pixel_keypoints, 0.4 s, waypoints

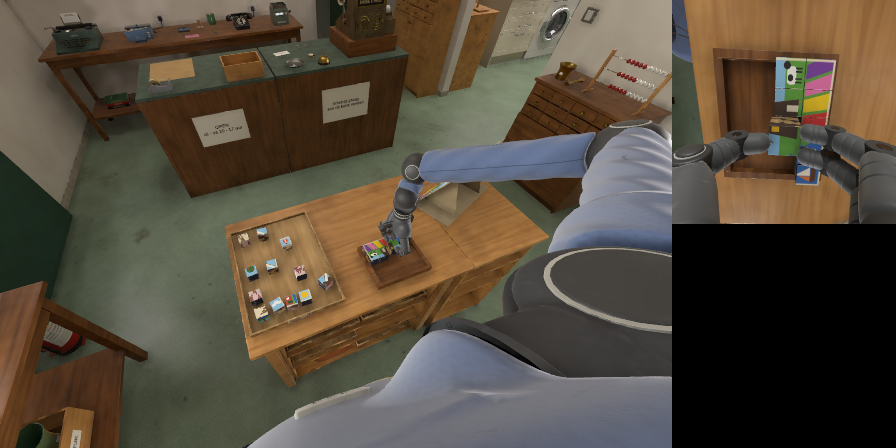R 223 81 1064, 1 64 77, -36 -72 60, 32, tips 0 -27 159, 15 27 160, -15 27 160. Base. Head -28 50. Camera 959, 0 -64 -77

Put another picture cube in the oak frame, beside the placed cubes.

R560507521558540524553530515t500506497i500496499m500494498 B500500500 E504500
